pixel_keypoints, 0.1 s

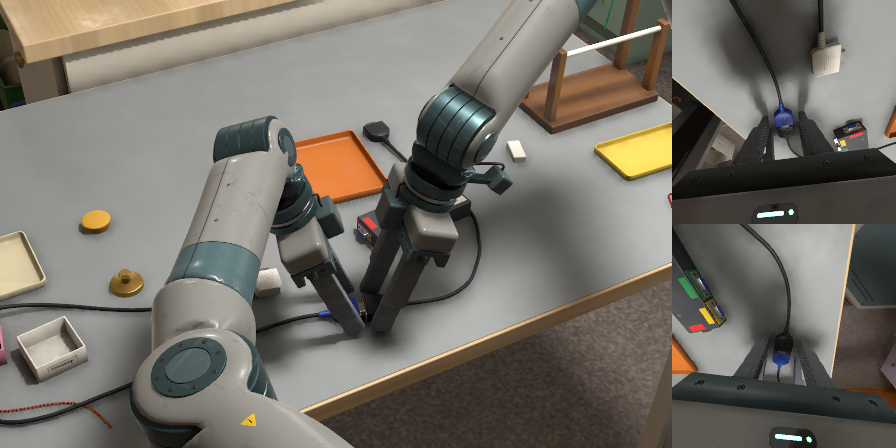R 50 95 1188, -31 76 57, 19 64 -75, 54. L 13 98 1182, 38 66 65, -18 -64 75, 54. Camera 860, 0 -76 -65

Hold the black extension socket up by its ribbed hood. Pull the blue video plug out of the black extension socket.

R574503500537599488544630512 L471524500507604488513633513
